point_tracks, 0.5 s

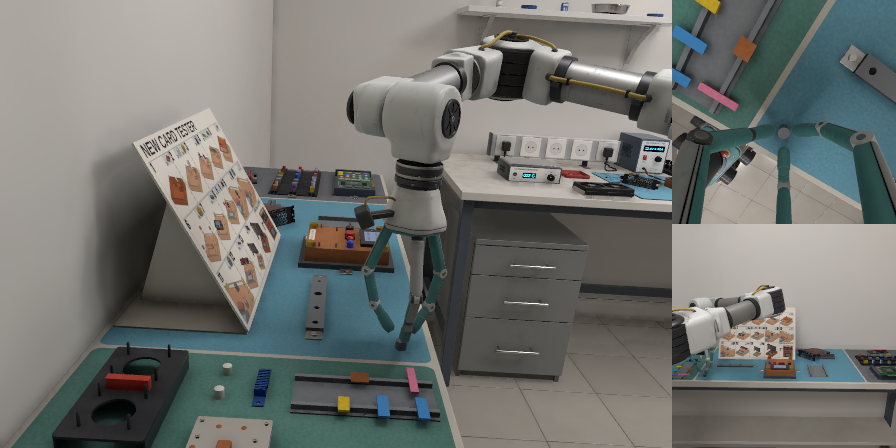R 92 143 764, -6 95 30, -4 -31 95, 24, tips 0 -18 199, 16 9 200, -16 9 200. Base. Camera 398, 6 -95 -31
0: (410.2, 245.1, 0.728)
1: (404.2, 334.4, 0.743)
2: (399.4, 319.1, 0.785)
3: (0.000, -0.018, 0.199)
4: (0.016, 0.009, 0.200)
5: (-0.016, 0.009, 0.200)
base: (0.000, 0.000, 0.000)

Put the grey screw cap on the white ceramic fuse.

0: (409.0, 259.3, 0.734)
1: (403.0, 347.5, 0.750)
2: (398.2, 331.6, 0.792)
